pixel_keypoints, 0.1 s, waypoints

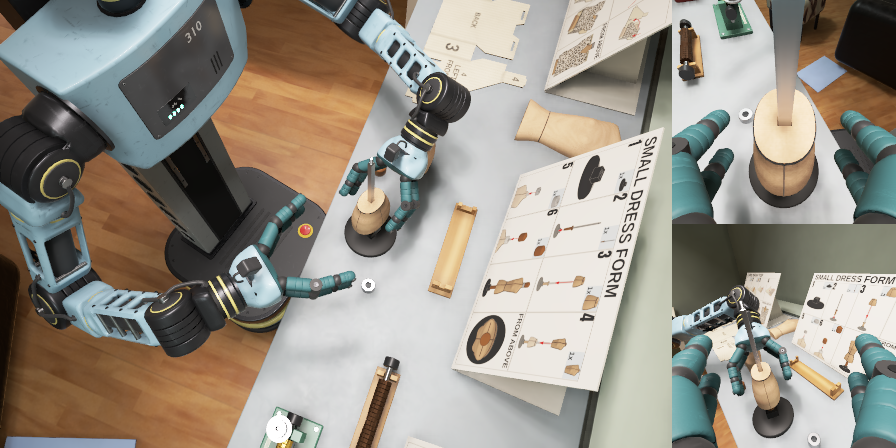R -23 28 745, 84 -46 28, 53 81 -24, 112, tips 19 -66 131, 19 66 131, -19 66 131, -19 -66 131. L 65 -31 925, -51 80 33, -75 -60 30, 89, tips 19 53 131, 19 -52 131, -19 -53 131, -19 53 131. Base. Camera 961, -6 -39 -92

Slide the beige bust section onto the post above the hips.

R410588500 L575375495514434495563489492t500501500i500497500m500498500r500501500 B500501500
